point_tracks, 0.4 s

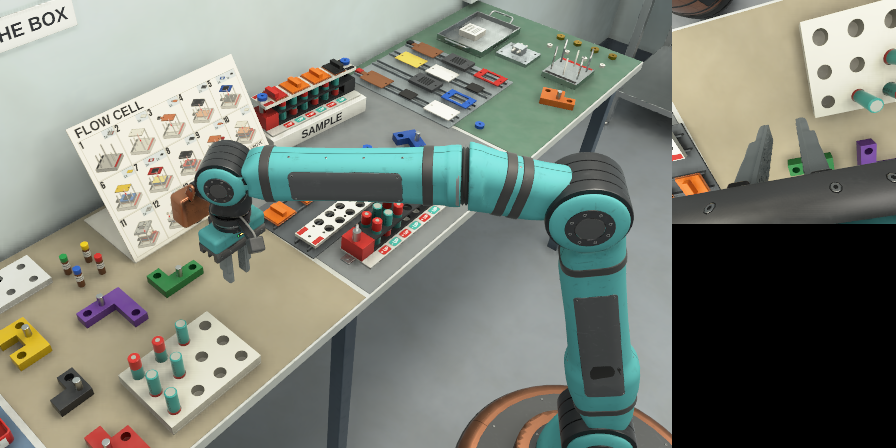R -180 83 1221, -3 73 68, -67 49 -56, 27. Camera 1030, 3 -73 -68
0: (230.3, 220.2, 1.139)
1: (245.1, 262.0, 1.234)
2: (225.7, 275.7, 1.208)

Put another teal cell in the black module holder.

0: (174.4, 254.1, 1.096)
1: (193.8, 295.0, 1.191)
2: (172.6, 309.9, 1.165)
